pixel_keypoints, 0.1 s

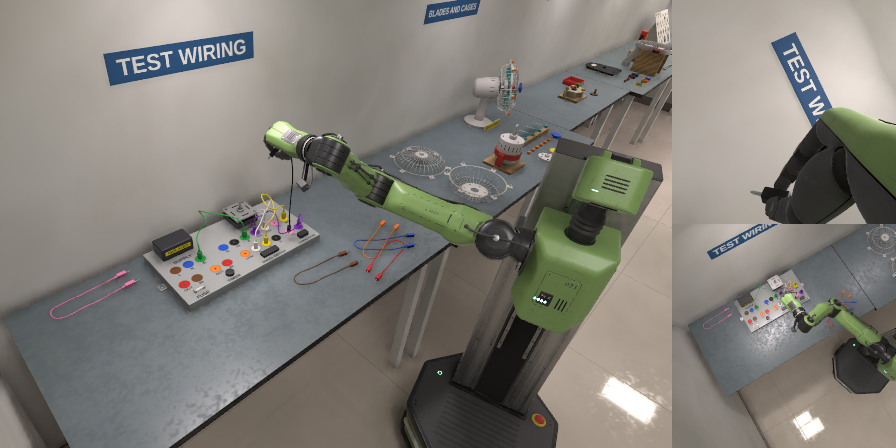R -154 -185 1124, -30 9 95, -73 -66 -17, 2, tips 17 34 124, 16 56 125, 6 45 62, -10 43 55. Base. Camera 957, 9 -79 -61

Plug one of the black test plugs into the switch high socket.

R447369500440391499436385500t501511497i502489496m500500500r500500500 B500500500
